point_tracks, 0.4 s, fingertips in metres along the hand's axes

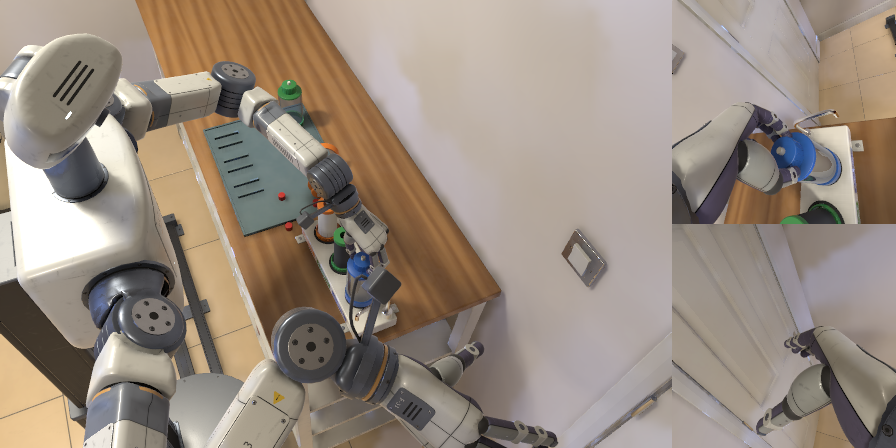R 180 179 616, 81 2 58, 43 66 -62, 96, tips 15 -12 123, 21 106 124, 4 106 125, -13 107 122, -28 104 102. L 59 81 1281, -1 59 81, -78 -51 36, 34, tips 15 -22 124, 24 -71 125, 6 -71 125, -10 -41 57, -21 -40 52. Base. Camera 1269, 1 -59 -81
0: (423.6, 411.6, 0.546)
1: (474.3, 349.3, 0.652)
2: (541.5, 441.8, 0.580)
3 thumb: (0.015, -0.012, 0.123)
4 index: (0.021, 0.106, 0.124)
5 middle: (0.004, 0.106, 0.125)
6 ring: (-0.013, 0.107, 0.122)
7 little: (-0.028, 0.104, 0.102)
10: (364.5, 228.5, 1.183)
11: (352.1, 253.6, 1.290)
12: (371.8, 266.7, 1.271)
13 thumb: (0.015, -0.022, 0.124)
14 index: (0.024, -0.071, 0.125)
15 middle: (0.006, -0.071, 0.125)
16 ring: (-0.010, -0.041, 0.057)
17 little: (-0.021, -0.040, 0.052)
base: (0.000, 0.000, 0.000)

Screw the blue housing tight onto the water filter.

0: (423.6, 412.4, 0.546)
1: (474.2, 349.9, 0.652)
2: (541.5, 442.6, 0.580)
10: (364.3, 228.3, 1.184)
11: (359.9, 252.7, 1.292)
12: (364.0, 267.7, 1.269)
13 thumb: (0.017, -0.051, 0.115)
14 index: (0.022, -0.055, 0.121)
15 middle: (0.006, -0.058, 0.121)
16 ring: (-0.011, -0.042, 0.056)
17 little: (-0.021, -0.041, 0.052)
